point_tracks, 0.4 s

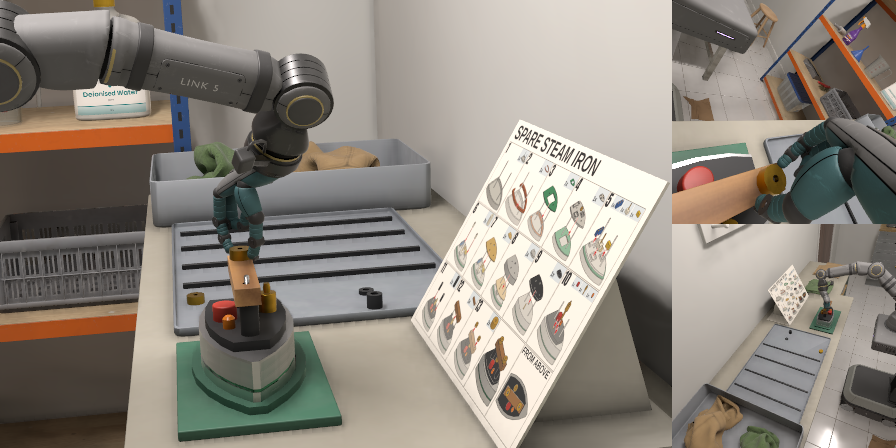R -112 27 1236, 4 97 24, -68 -15 72, 20, tips 13 17 104, 13 62 105, 5 37 62. Base. Camera 467, -4 -97 -24
0: (233.7, 145.5, 1.207)
1: (250.5, 249.1, 1.221)
2: (229.7, 243.6, 1.250)
3: (0.013, 0.017, 0.104)
4: (0.013, 0.062, 0.105)
5: (0.005, 0.037, 0.062)
base: (0.000, 0.000, 0.000)

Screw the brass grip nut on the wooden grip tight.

0: (233.8, 145.8, 1.208)
1: (248.9, 248.9, 1.224)
2: (231.4, 244.3, 1.248)
3: (0.013, 0.020, 0.104)
4: (0.013, 0.054, 0.105)
